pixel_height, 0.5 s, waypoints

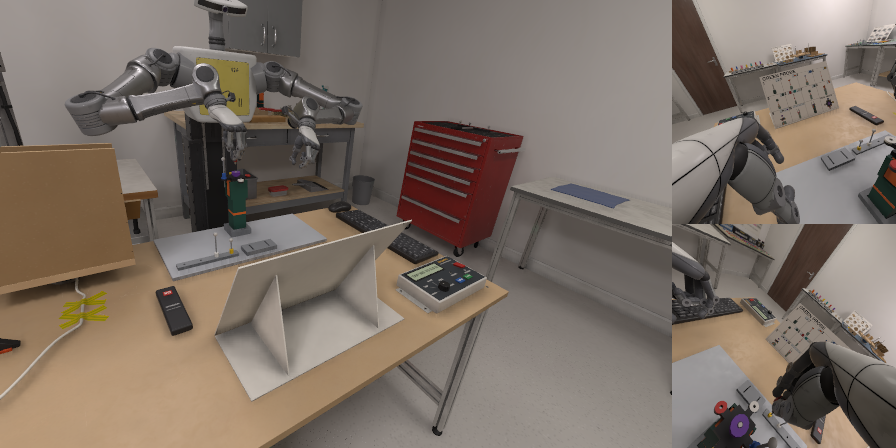R -291 260 1015, 0 100 -1, 78 -1 -62, 2, tips 17 40 134, 25 59 135, 6 59 136, -11 46 60. L -110 312 1154, -32 91 -24, -60 0 80, 20, tips 15 -25 122, 17 -76 124, 7 -47 80, -11 -43 71. Base. Camera 557, 4 42 91, 100 -10 0

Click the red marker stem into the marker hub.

R246163254501489500498t499511497i499495498m500493497r500499501 L296165245500500500501t500501500i500499499m500500499r500500500 B500500500
